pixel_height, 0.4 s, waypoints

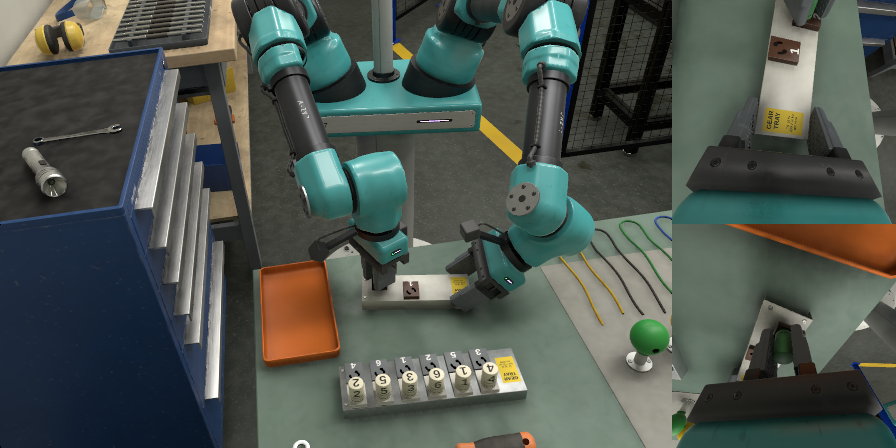R 22 691 700, 0 100 0, -54 0 84, 20. L 156 714 687, -74 67 3, 4 0 100, 60. Camera 739, -5 64 77, 100 7 0

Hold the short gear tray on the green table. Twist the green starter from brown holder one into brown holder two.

R378274046500557500480 L459285025500500500490
